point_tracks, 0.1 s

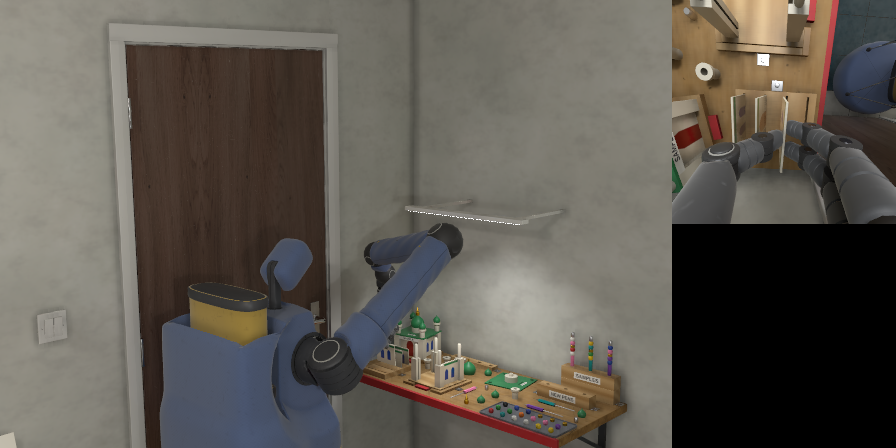R 184 442 3144, 1 99 15, -73 11 -67, 0, tips 0 -11 176, 15 9 178, -15 9 178. Base. Camera 1049, -1 -99 -16
0: (384.2, 310.1, 3.126)
1: (386.1, 340.7, 3.151)
2: (382.4, 341.8, 3.137)
3: (0.000, -0.011, 0.176)
4: (0.015, 0.009, 0.178)
5: (-0.015, 0.009, 0.178)
base: (0.000, 0.000, 0.000)

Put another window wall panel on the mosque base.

0: (384.0, 309.5, 3.126)
1: (385.9, 340.2, 3.151)
2: (382.1, 341.3, 3.137)
3: (0.000, 0.001, 0.170)
4: (0.015, 0.000, 0.174)
5: (-0.015, -0.003, 0.173)
